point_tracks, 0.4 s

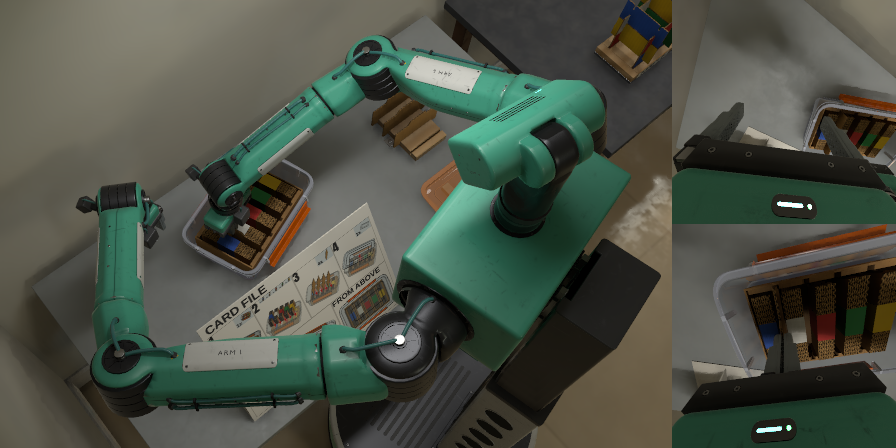R -227 6 1794, -3 41 91, 49 -79 37, 2. L -389 49 1665, -3 41 91, 48 -79 37, 110. Base. Camera 1749, 3 -41 -91
0: (225.7, 201.7, 1.685)
1: (227.8, 229.7, 1.790)
2: (233.2, 221.8, 1.798)
10: (130.5, 222.7, 1.556)
11: (160.3, 221.7, 1.689)
12: (123.9, 273.4, 1.641)
base: (0.000, 0.000, 0.000)

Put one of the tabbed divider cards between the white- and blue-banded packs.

0: (227.1, 206.5, 1.705)
1: (226.6, 237.3, 1.806)
2: (236.4, 223.0, 1.821)
10: (130.6, 222.7, 1.556)
11: (160.4, 221.9, 1.689)
12: (124.0, 273.5, 1.641)
